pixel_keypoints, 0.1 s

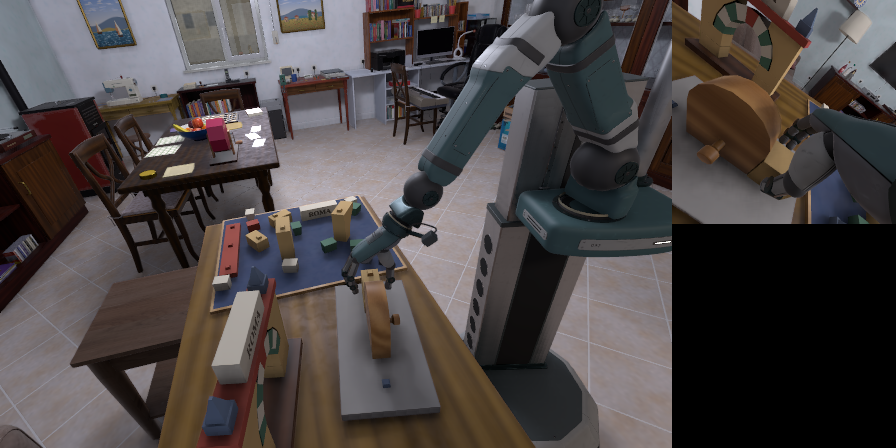R 78 137 722, 9 90 43, -100 9 2, 57, tips 15 11 124, 21 83 125, 4 83 125. Base. Camera 589, -9 -84 -53

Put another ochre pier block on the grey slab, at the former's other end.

R532516496549586497518589496t500500500i500500500m500500500 B500500500
